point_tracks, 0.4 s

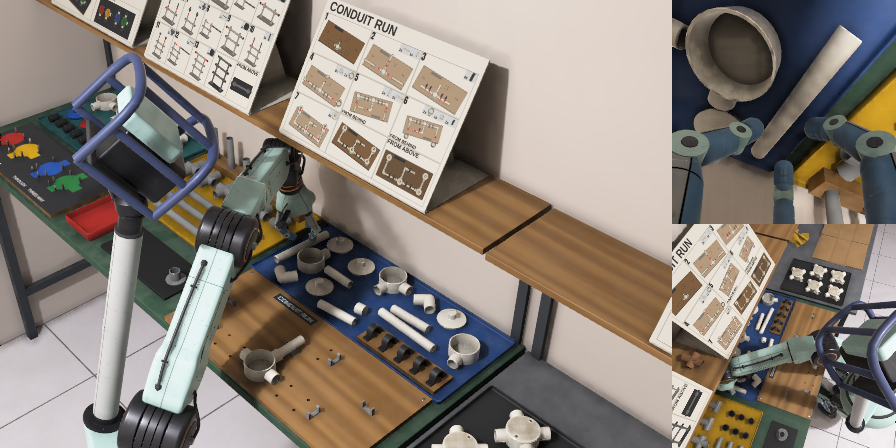R -77 18 2097, 17 69 70, -66 -44 60, 41, tips 0 -28 147, 25 14 147, -25 14 147. Base. Camera 1294, 0 -81 -58
0: (293.0, 195.1, 2.013)
1: (311.3, 236.0, 2.079)
2: (295.4, 224.8, 2.115)
3: (0.000, -0.028, 0.147)
4: (0.025, 0.014, 0.147)
5: (-0.025, 0.014, 0.147)
base: (0.000, 0.000, 0.000)

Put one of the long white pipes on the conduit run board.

0: (300.7, 194.5, 2.032)
1: (311.5, 239.9, 2.087)
2: (295.9, 228.5, 2.124)
